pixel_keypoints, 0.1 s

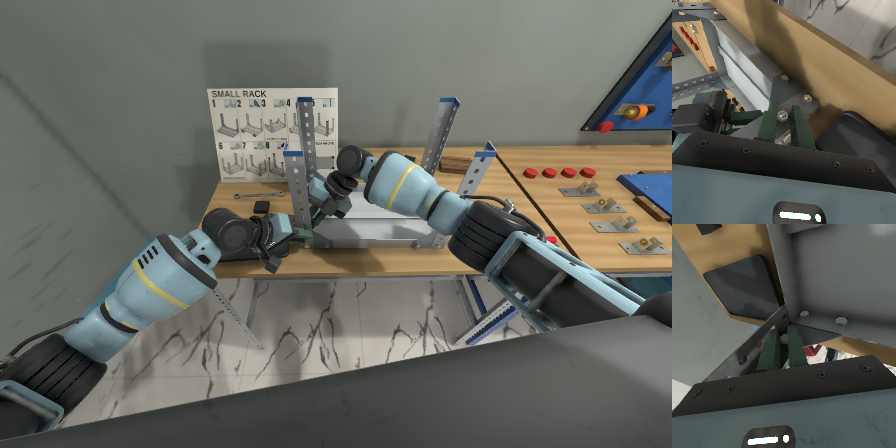R -76 3 657, -59 69 43, 80 40 46, 12. L -83 33 639, 61 11 79, -74 44 51, 18. Base. Head -10 49. Camera 577, 0 -66 -75

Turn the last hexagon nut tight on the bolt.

R497450500467499504474503496 L438506481464520492471516509 B500500500 E499500
